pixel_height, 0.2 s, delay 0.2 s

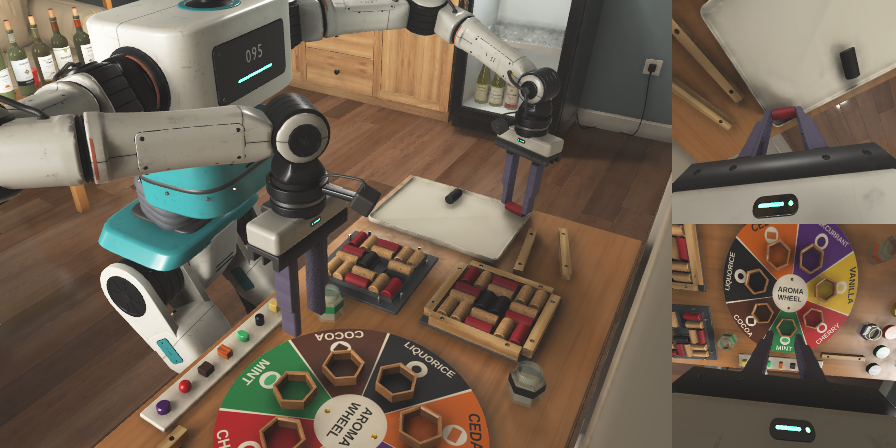R -46 501 552, 0 100 0, -59 0 -81, 40. L 383 638 1050, 0 100 0, -58 0 82, 44. Base. Camera 668, -1 55 84, 100 1 0

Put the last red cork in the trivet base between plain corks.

R303313167 L516193055500499500493 B500500500
